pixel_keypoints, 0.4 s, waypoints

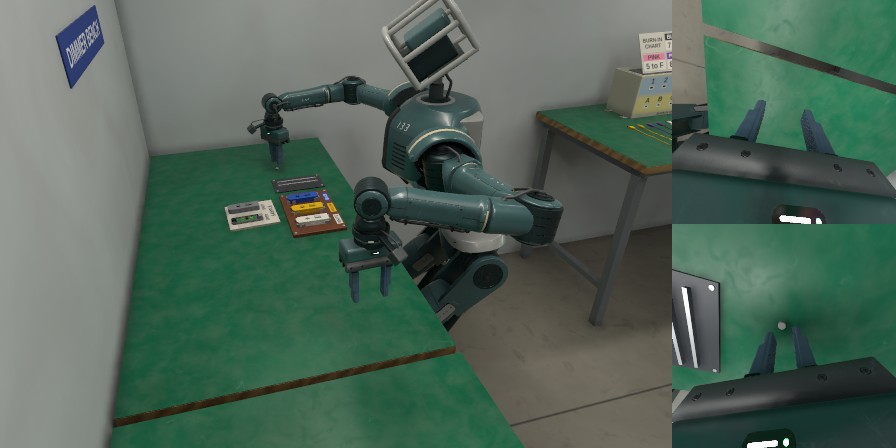R -216 -236 1852, 3 86 50, -69 -35 64, 24. L 67 134 999, 2 86 50, -95 17 -25, 50. Base. Camera 1560, -2 -86 -50

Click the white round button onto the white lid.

R438366504443414506438410502 L533523500
